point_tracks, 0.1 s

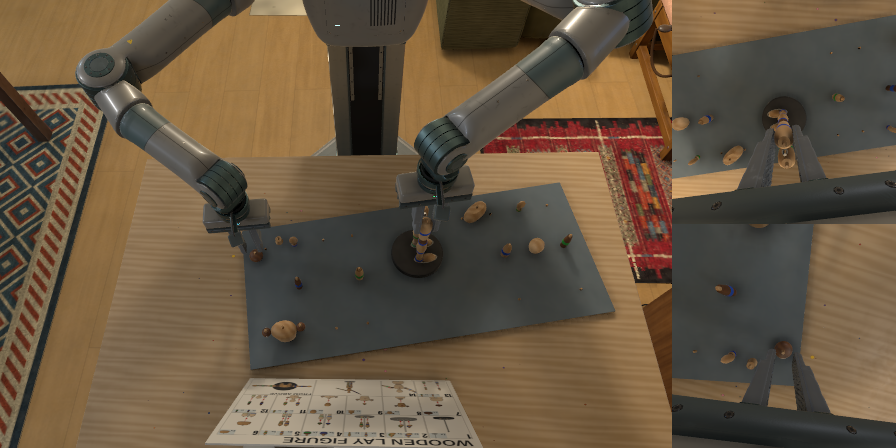R -193 51 1149, 6 48 88, -100 9 2, 26. L 181 2 1012, 5 48 88, -99 14 -1, 26. Base. Camera 1089, -6 -48 -88
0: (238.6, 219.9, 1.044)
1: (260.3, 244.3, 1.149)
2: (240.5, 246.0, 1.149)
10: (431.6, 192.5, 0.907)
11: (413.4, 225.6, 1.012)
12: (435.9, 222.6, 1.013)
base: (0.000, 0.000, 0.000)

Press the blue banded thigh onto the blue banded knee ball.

0: (238.5, 220.6, 1.047)
1: (260.0, 245.0, 1.152)
2: (240.1, 246.7, 1.152)
10: (431.9, 192.5, 0.907)
11: (419.9, 224.7, 1.012)
12: (429.7, 223.4, 1.012)
